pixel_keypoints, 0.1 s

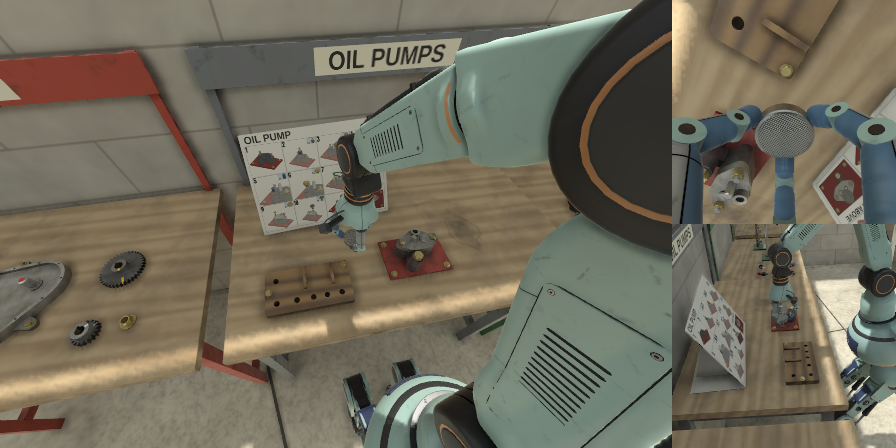R 44 33 606, -1 61 79, -19 -78 60, 44, tips 0 -30 146, 26 15 146, -26 16 146. Base. Camera 633, 0 -61 -79

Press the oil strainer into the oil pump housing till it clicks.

R547456508542517515538494500t500514495i484489493m516490494
